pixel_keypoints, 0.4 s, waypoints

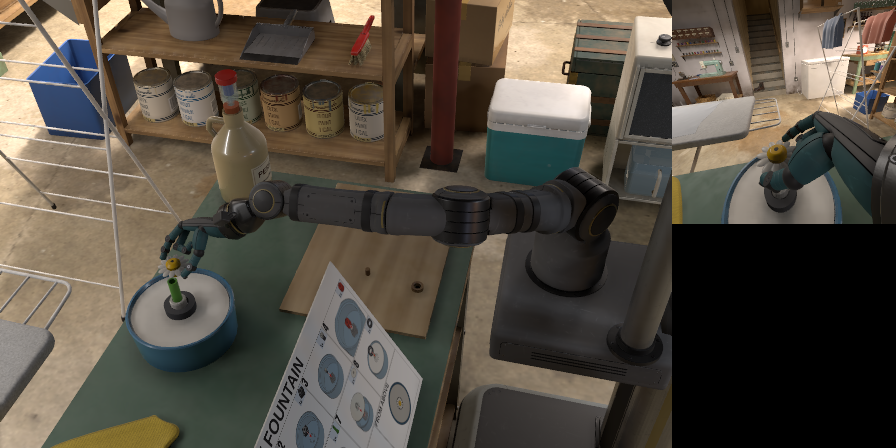R -283 70 1268, -51 86 5, -70 -45 55, 34, tips 13 9 105, 13 73 106, 6 37 58. Base. Camera 1063, -6 -74 -67

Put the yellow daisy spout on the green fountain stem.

R368481509343577510329562503t500504500i500497500m500500501 B500499500
